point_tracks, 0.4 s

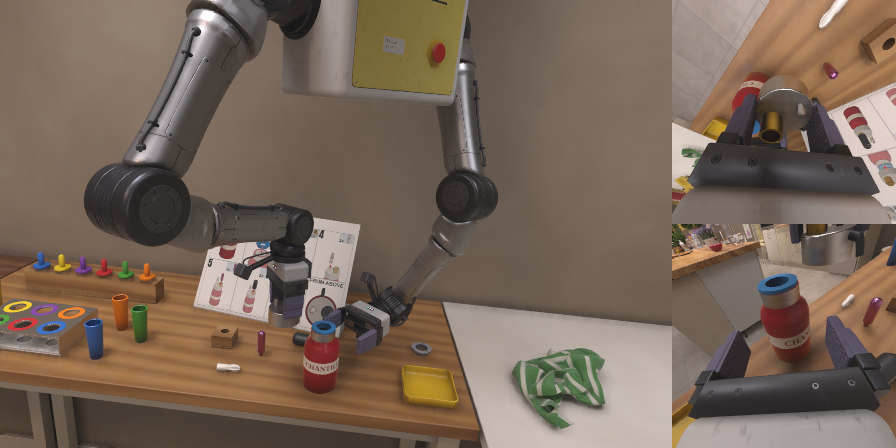R 18 241 960, -71 24 -67, -71 -26 66, 94. L -104 166 905, -8 95 29, -48 -29 83, 63. Base. Camera 606, 7 -95 -29
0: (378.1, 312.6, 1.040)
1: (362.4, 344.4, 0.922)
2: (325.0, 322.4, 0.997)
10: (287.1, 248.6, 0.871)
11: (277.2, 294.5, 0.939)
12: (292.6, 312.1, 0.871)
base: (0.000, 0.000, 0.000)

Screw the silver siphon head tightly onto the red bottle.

0: (377.6, 312.9, 1.039)
1: (362.0, 344.9, 0.922)
2: (324.6, 322.9, 0.997)
10: (324.1, 252.0, 0.858)
11: (313.5, 298.9, 0.925)
12: (327.8, 315.3, 0.863)
